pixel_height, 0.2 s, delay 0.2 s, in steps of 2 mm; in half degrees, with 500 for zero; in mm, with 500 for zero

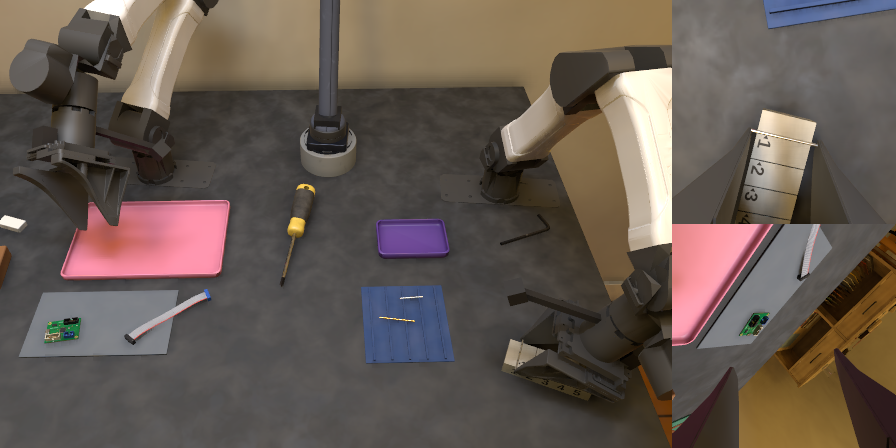R -335 627 612, 0 59 -81, 79 -50 -37, 75. L 248 711 448, -34 93 12, 34 0 94, 49. Camera 1497, 0 72 69, 100 0 0

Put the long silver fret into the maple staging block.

R097219435 L525353393500500500515
